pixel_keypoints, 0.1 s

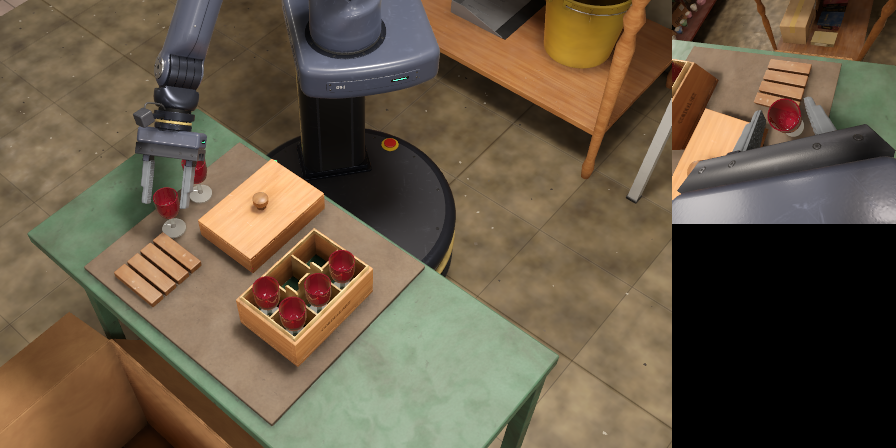R -296 -43 1506, -12 99 11, -98 -14 13, 58. Base. Camera 1260, -2 -61 -79

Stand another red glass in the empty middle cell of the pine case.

R337359500340464502320459499 B500500500
